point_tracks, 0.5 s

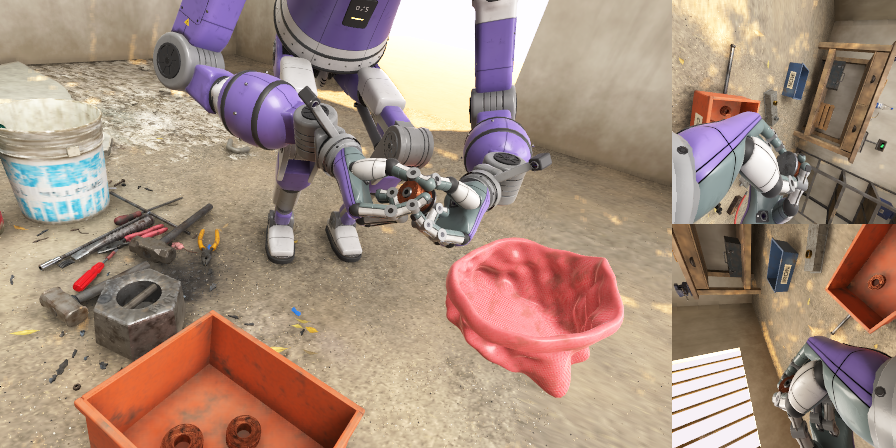R 103 -34 438, 86 9 -50, -26 92 -28, 0, tips 16 34 123, 18 52 122, 6 46 60, -11 43 56. L 106 -28 463, -78 -27 -57, 18 -96 22, 18, tips 14 -24 124, 17 -68 126, 7 -44 63, -10 -43 56. Camera 652, 16 -84 -52
0: (334.7, 189.7, 0.498)
1: (424.3, 186.7, 0.441)
2: (420.9, 202.2, 0.435)
3: (0.016, 0.034, 0.123)
4: (0.018, 0.052, 0.122)
5: (0.006, 0.046, 0.060)
6: (-0.011, 0.043, 0.056)
10: (475.1, 226.1, 0.531)
11: (422.5, 185.9, 0.467)
12: (418.6, 214.6, 0.459)
13: (0.014, -0.024, 0.124)
14: (0.017, -0.068, 0.126)
15: (0.007, -0.044, 0.063)
16: (-0.010, -0.043, 0.056)

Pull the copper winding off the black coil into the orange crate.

0: (329.5, 188.4, 0.493)
1: (419.6, 186.0, 0.436)
2: (416.0, 201.4, 0.431)
3: (0.019, 0.065, 0.109)
4: (0.021, 0.029, 0.109)
5: (0.006, 0.045, 0.063)
10: (481.3, 229.6, 0.539)
11: (429.5, 197.2, 0.473)
12: (427.4, 214.4, 0.468)
13: (0.017, -0.051, 0.115)
14: (0.019, -0.040, 0.115)
15: (0.007, -0.045, 0.063)
16: (-0.011, -0.043, 0.056)
